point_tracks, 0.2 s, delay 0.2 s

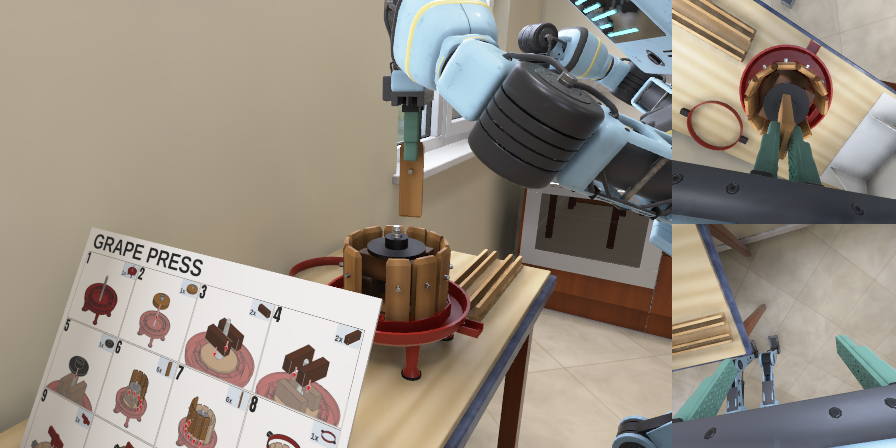R 494 -254 1245, 1 95 31, 57 -26 78, 110. L 118 -112 751, 2 95 31, -30 31 -90, 11. Base. Camera 1264, -1 -95 -31
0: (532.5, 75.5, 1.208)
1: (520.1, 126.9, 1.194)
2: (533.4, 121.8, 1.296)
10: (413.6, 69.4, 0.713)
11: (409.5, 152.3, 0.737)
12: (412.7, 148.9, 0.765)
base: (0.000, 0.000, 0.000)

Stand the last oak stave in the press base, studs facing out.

0: (532.4, 75.4, 1.208)
1: (520.0, 126.8, 1.194)
2: (533.3, 121.7, 1.296)
10: (376.4, 79.1, 0.657)
11: (372.3, 167.7, 0.686)
12: (379.0, 165.2, 0.702)
